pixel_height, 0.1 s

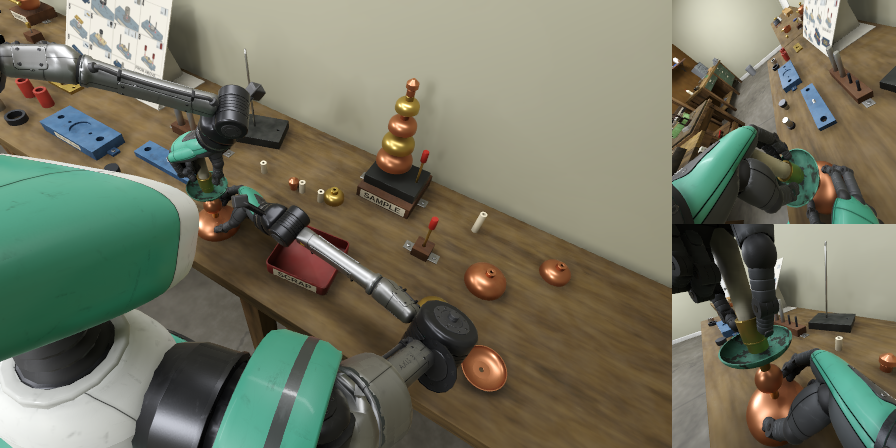R -215 683 549, -75 66 2, -7 -12 99, 58, tips 18 9 124, 24 81 125, 8 84 124, -10 41 63, -21 40 56. L -228 563 550, 0 100 -1, 93 0 -36, 31, tips 16 -24 125, 24 -71 126, 5 -70 126, -11 -43 57, -22 -41 52. Base. Camera 717, 5 79 62, 100 -6 0

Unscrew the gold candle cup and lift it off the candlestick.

R221216026498500499485t497504500i500500500m498497500r500501498l500501498 L204175153500558500504t500502500i500499500m501497500r500502505l501502504 B500500500
